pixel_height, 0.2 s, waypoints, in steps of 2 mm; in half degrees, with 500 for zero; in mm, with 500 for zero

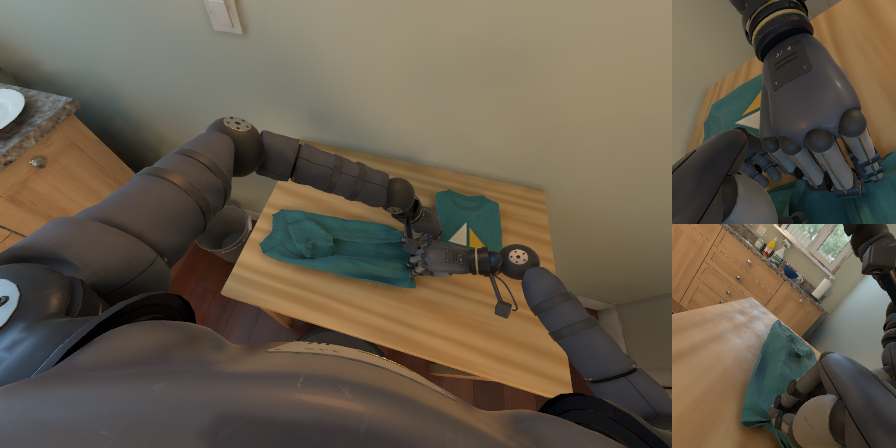R 200 625 211, -40 91 9, -89 -41 20, 0, tips 15 44 124, 22 50 125, 4 51 127, -12 47 122, -28 49 109. L 214 615 290, -6 100 0, -100 -6 -6, 41, tips 15 -19 124, 21 -74 125, 4 -75 125, -12 -74 121, -27 -77 109. Camera 1431, 0 87 49, 100 0 0

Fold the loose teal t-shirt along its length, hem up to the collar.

R413271403t506539476i496476488m502485491r500501500l500501500 L416238416500505499499t500500500i500500500m500500500r500500500l500500500
